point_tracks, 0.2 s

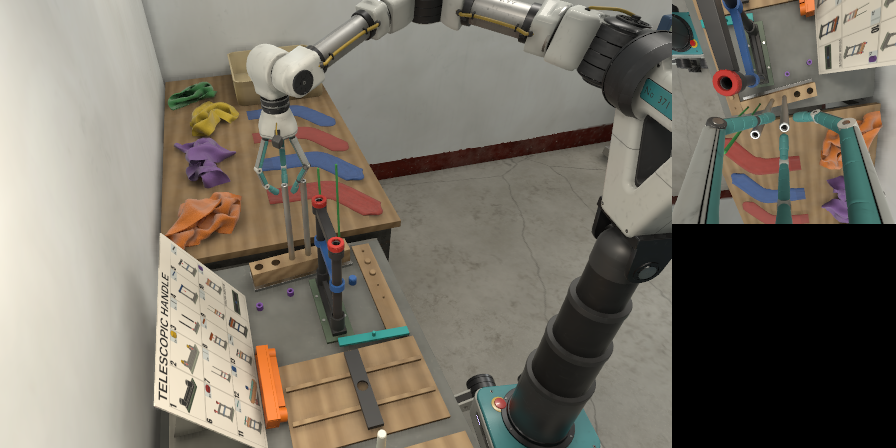R -122 -87 1116, 2 76 65, -91 -26 33, 32, tips 0 -22 199, 19 11 199, -20 12 200. Base. Camera 951, -2 -76 -65
0: (278.9, 142.4, 1.038)
1: (293.5, 189.0, 1.107)
2: (274.3, 183.9, 1.125)
3: (0.000, -0.022, 0.199)
4: (0.019, 0.011, 0.199)
5: (-0.020, 0.012, 0.200)
base: (0.000, 0.000, 0.000)

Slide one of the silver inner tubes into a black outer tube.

0: (279.0, 142.4, 1.038)
1: (291.0, 188.3, 1.110)
2: (276.8, 184.5, 1.123)
3: (0.000, -0.014, 0.199)
4: (0.012, 0.007, 0.199)
5: (-0.012, 0.007, 0.200)
